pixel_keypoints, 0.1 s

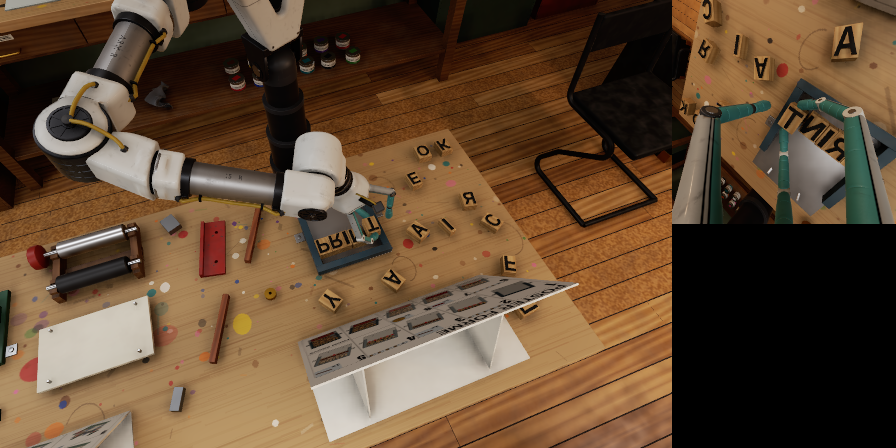R 91 -5 935, 42 35 84, -84 49 22, 47, tips 0 -30 199, 26 15 199, -26 14 199. Base. Camera 839, -3 -54 -84

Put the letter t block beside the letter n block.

R518468503548489505528506502t500500500i495499498m505499499 B500500500
